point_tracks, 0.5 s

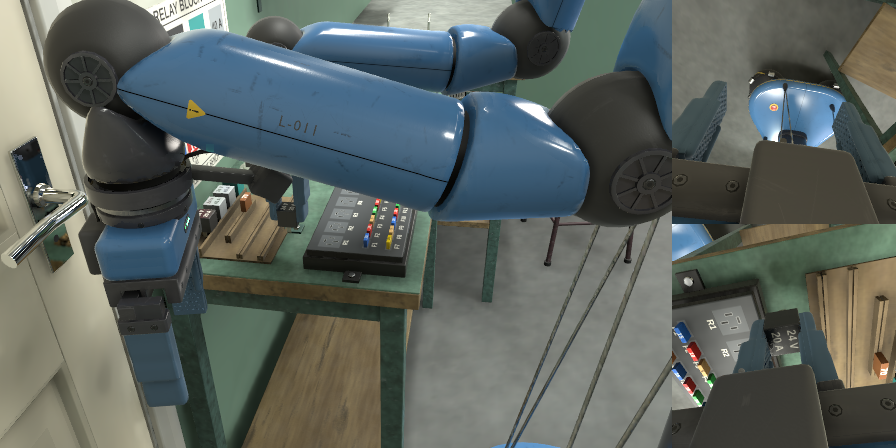R -66 -20 830, 3 86 51, -98 -8 20, 27. L -126 94 473, 4 86 51, -5 -51 86, 94. Base. Camera 1303, -4 -86 -51
0: (281.2, 128.0, 0.769)
1: (304.2, 209.7, 0.825)
2: (272.2, 207.3, 0.835)
10: (146.5, 209.1, 0.412)
11: (188.8, 296.2, 0.522)
12: (163.3, 393.6, 0.423)
base: (0.000, 0.000, 0.000)

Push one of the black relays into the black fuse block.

0: (323.5, 138.4, 0.766)
1: (335.1, 218.9, 0.825)
2: (320.6, 217.9, 0.829)
10: (146.9, 208.8, 0.411)
11: (189.0, 296.1, 0.521)
12: (163.6, 393.5, 0.423)
